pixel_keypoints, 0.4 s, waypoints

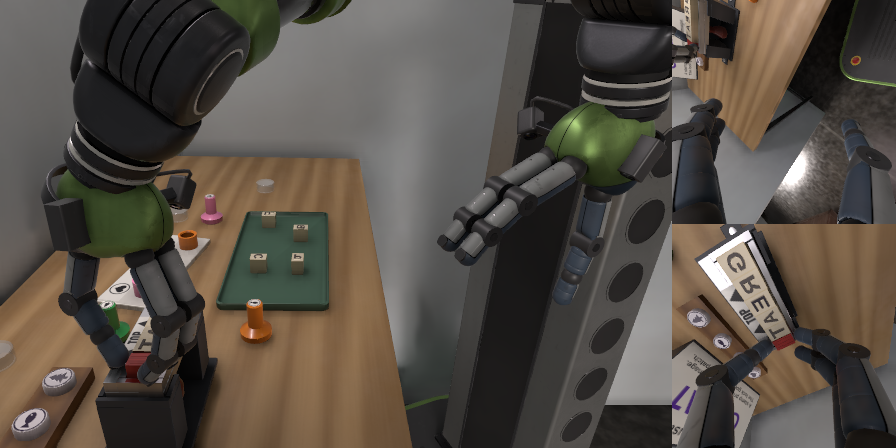R -156 101 386, 5 96 29, 94 5 -33, 23, tips 0 -21 145, 12 19 147, -12 19 147. L 155 37 414, -49 85 20, 78 33 54, 126, tips 0 75 145, 12 -74 147, -12 -74 147. Base. Camera 370, 2 -90 -44

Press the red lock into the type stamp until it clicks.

R274470499283685496321694502t500503500i500497500m500496499 L766376500
